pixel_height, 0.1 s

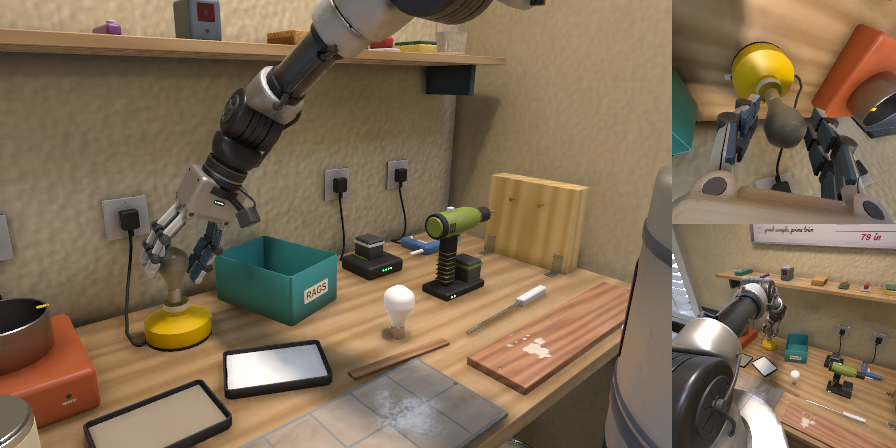R -253 276 695, -51 86 -2, -65 -41 -64, 66. Camera 404, 0 29 96, 100 0 0

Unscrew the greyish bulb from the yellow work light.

R173261129492527494500
